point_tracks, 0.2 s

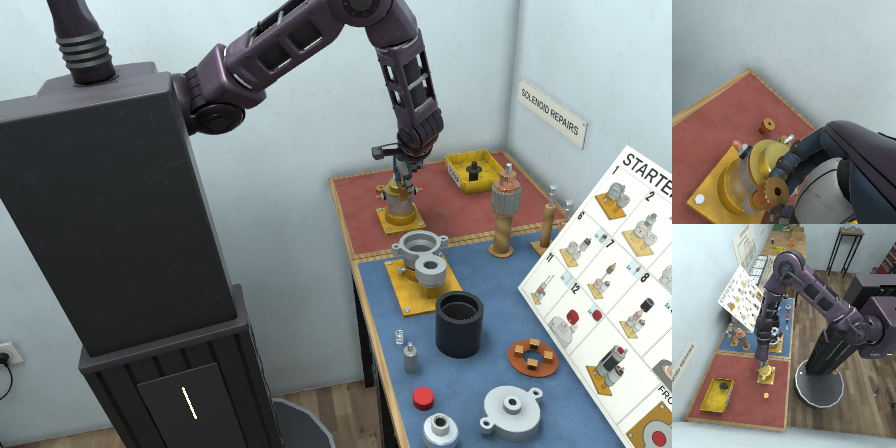R 142 -79 1044, 11 82 56, -10 -55 83, 13, tips 5 26 103, 19 53 106, 4 51 104, -8 36 47, -18 35 43. Base. Camera 645, -11 -82 -56
0: (401.2, 132.2, 0.977)
1: (404.8, 189.0, 1.030)
2: (401.4, 181.3, 1.057)
3: (0.005, 0.026, 0.103)
4: (0.019, 0.053, 0.106)
5: (0.004, 0.051, 0.104)
6: (-0.008, 0.036, 0.047)
7: (-0.018, 0.035, 0.043)
base: (0.000, 0.000, 0.000)

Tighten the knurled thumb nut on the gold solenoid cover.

0: (400.2, 132.2, 0.975)
1: (403.4, 187.6, 1.034)
2: (401.2, 182.9, 1.051)
3: (0.014, 0.039, 0.100)
4: (0.018, 0.043, 0.103)
5: (0.005, 0.045, 0.102)
7: (-0.018, 0.034, 0.043)
